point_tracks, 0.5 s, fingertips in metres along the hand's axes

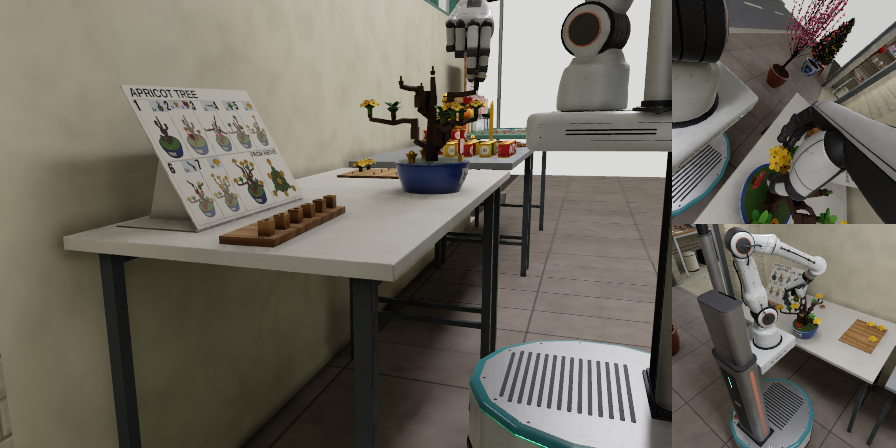R 346 -368 1404, -1 98 21, -26 20 -94, 62, tips 21 24 177, 34 108 178, 9 108 178, -14 57 90, -31 56 80. Base. Camera 945, -2 -98 -19
0: (479.5, 21.4, 1.379)
1: (476.7, 73.6, 1.443)
2: (475.7, 72.2, 1.366)
3 thumb: (0.021, 0.024, 0.177)
4 index: (0.034, 0.108, 0.178)
5 middle: (0.009, 0.108, 0.178)
6 ring: (-0.014, 0.057, 0.090)
7 little: (-0.031, 0.056, 0.080)
base: (0.000, 0.000, 0.000)

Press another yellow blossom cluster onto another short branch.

0: (479.4, 17.6, 1.377)
1: (476.7, 70.1, 1.445)
2: (475.6, 68.3, 1.360)
3 thumb: (0.021, 0.021, 0.177)
4 index: (0.034, 0.113, 0.178)
5 middle: (0.009, 0.113, 0.178)
6 ring: (-0.014, 0.057, 0.094)
7 little: (-0.030, 0.056, 0.085)
